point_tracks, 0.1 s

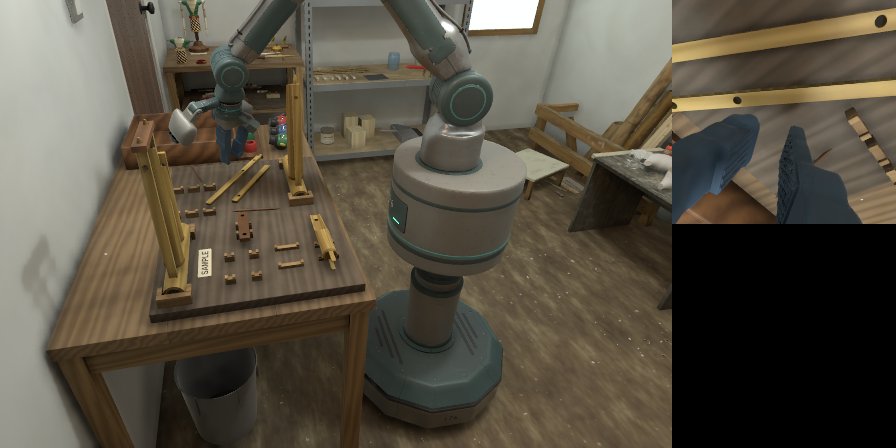R -285 -174 1146, -20 69 70, -66 43 -61, 20. Base. Camera 1356, 2 -83 -56
0: (227.0, 116.9, 1.063)
1: (232.1, 153.7, 1.159)
2: (219.6, 158.9, 1.134)
base: (0.000, 0.000, 0.000)

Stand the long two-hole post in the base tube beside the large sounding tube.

0: (228.4, 114.4, 1.074)
1: (231.3, 153.7, 1.162)
2: (220.8, 159.0, 1.133)
